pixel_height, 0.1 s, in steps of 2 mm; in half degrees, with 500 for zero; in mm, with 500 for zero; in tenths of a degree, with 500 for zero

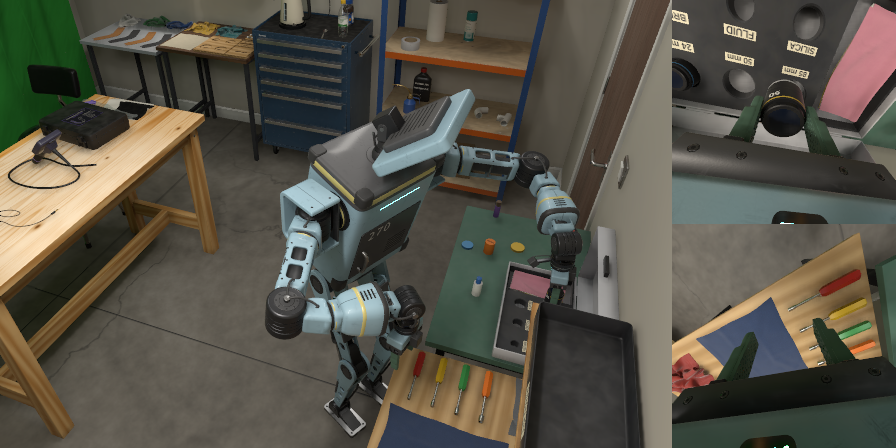R 179 1214 914, 1 100 0, 59 0 81, 70. L 690 1251 1178, 8 100 -3, 36 0 93, 50. Base. Camera 2192, 0 63 77, 100 0 0

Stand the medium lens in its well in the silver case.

R401354489 L556301470500500500494 B500500500
